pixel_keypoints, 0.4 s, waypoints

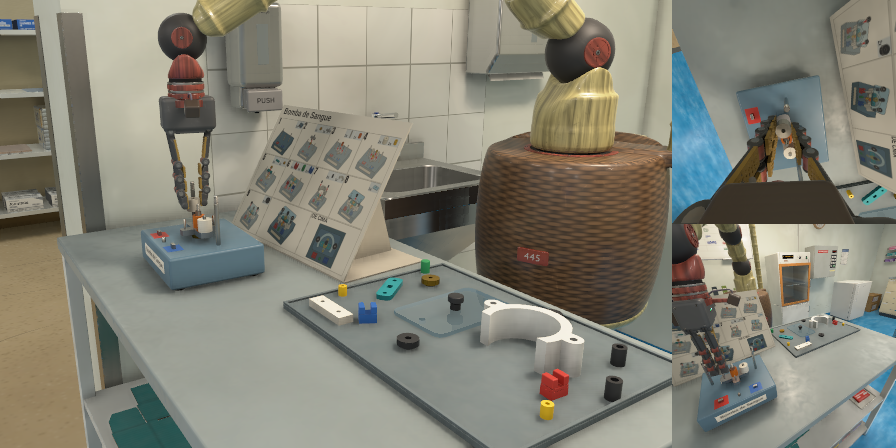R -262 -53 1157, 0 96 28, 93 -10 35, 22. Camera 401, 0 -96 -28

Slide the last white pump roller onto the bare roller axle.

R353360501349458502366456499
